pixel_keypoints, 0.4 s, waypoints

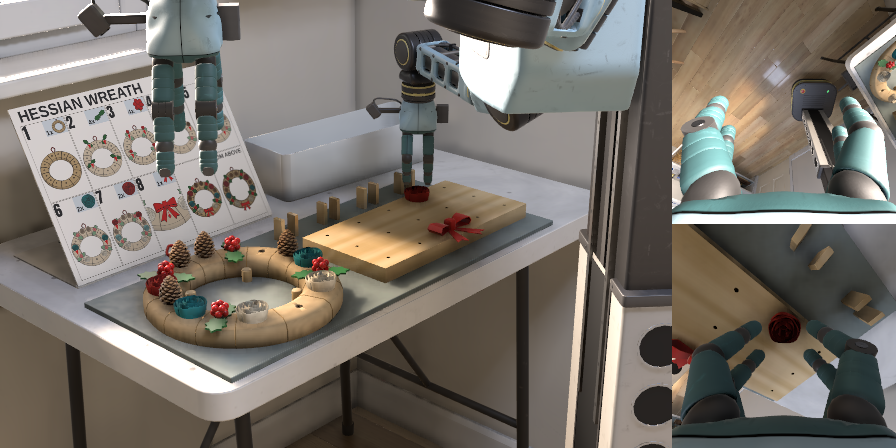R 146 -95 2010, 1 93 37, 7 -37 93, 45, tips 19 -31 131, 19 31 131, -19 31 131, -19 -31 131. L -133 -79 1031, 1 93 37, -5 -37 93, 112, tips 19 66 131, 19 -66 131, -19 -66 131, -19 66 131. Base. Camera 754, -1 -93 -37

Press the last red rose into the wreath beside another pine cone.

R581350506580456505580436507t500500500i500499500m500499500r500500500 L348177500 B500500500
